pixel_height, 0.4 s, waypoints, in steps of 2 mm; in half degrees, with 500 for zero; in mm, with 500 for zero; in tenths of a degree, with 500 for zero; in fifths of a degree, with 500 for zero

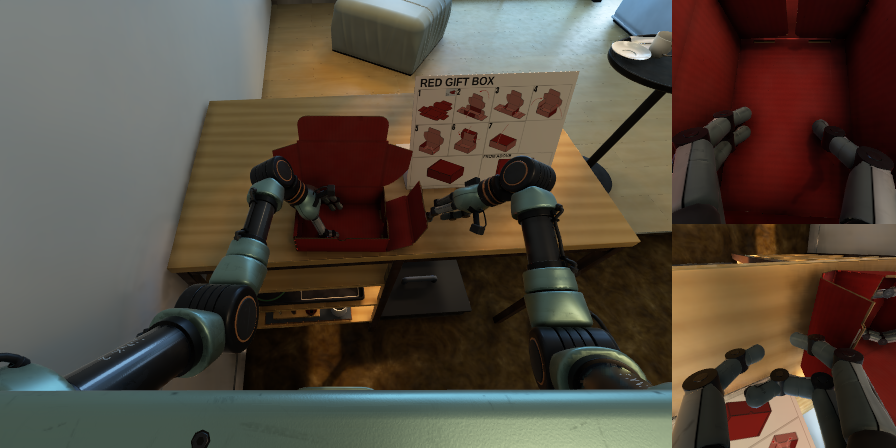R 252 641 441, -46 86 23, -89 -44 -11, 9, tips 0 -30 142, 12 15 147, -12 -21 98. L -4 691 455, 57 82 5, -1 7 -100, 68, tips 0 41 145, 12 -44 147, -12 -46 146. Base. Head 0 57. Camera 1532, 0 84 54, 100 0 0

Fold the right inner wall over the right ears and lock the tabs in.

R420210453501491532499t500501500i500500500m500500500 L333223414500500501504t500503501i500500500m500500501 B500500500
